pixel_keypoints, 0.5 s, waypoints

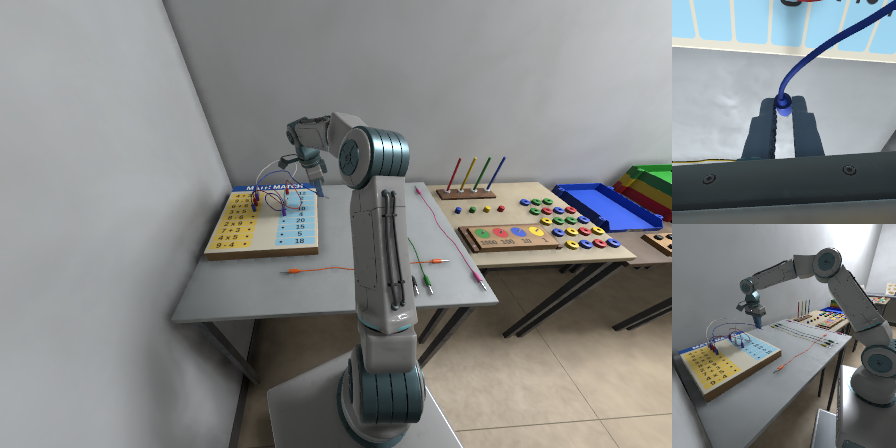R -59 -118 813, 18 66 73, -26 -68 68, 13. Base. Head -23 43. Camera 588, 0 -73 -68

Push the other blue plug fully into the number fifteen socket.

R479420439467466428467461420 B500500500
